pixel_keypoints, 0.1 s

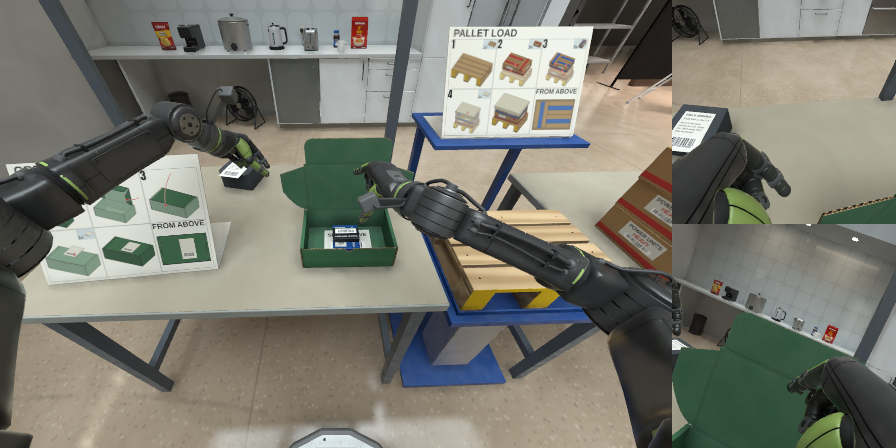R 54 -68 561, -38 26 89, -8 -97 25, 70, tips 15 -12 123, 16 103 125, 6 43 74, -10 41 66, -21 40 59. L -184 -145 647, 59 57 57, 18 59 -78, 16, tips 15 -25 124, 15 -69 126, 6 -44 74, -10 -40 66, -22 -39 60. Base. Head 0 43. Camera 555, 0 -73 -68

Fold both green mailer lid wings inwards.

R552415490524468518520404482t500500500i500503499m500500500r500500500l501499501 L390361501428421496429410506t500501500i500499500m500500500r500500500l500500500 B500500500 E500500
